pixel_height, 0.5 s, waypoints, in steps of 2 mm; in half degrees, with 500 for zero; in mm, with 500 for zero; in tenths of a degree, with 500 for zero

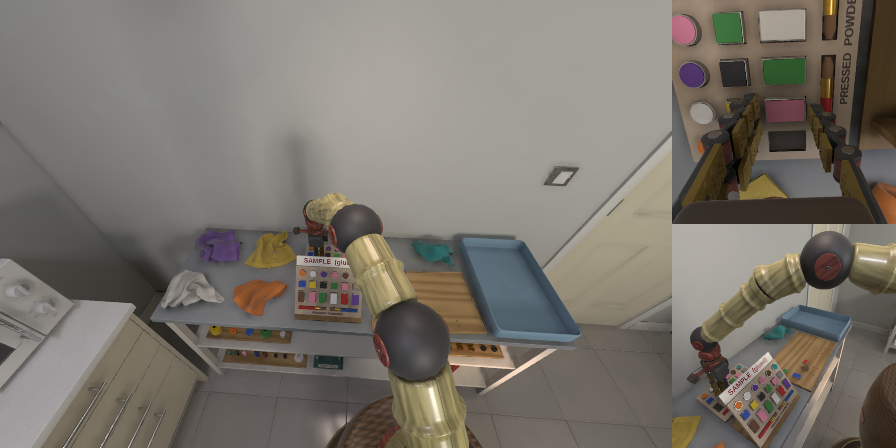R -76 884 700, 0 100 0, -6 0 -100, 45. Base. Camera 1742, 0 69 72, 100 0 0

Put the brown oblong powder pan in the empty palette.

R356256438499478501499 B500500500
